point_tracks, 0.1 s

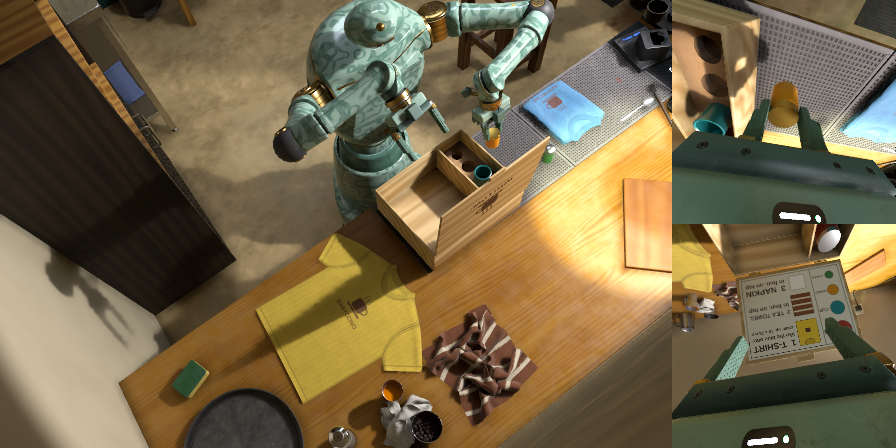R 242 -214 1470, 60 75 29, 73 -66 19, 109. L 493 -289 1764, 27 57 77, 80 -58 15, 39. Base. Camera 1650, -15 -43 -89
0: (401.4, 104.5, 1.436)
1: (409.9, 157.1, 1.458)
2: (444.2, 126.2, 1.482)
10: (489.5, 103.0, 1.671)
11: (498.9, 126.0, 1.769)
12: (484.6, 136.4, 1.760)
base: (0.000, 0.000, 0.000)

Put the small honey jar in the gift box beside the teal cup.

0: (401.4, 104.4, 1.436)
1: (409.9, 157.0, 1.458)
2: (444.2, 126.1, 1.483)
10: (490.1, 94.4, 1.632)
11: (499.1, 118.7, 1.729)
12: (485.7, 128.5, 1.721)
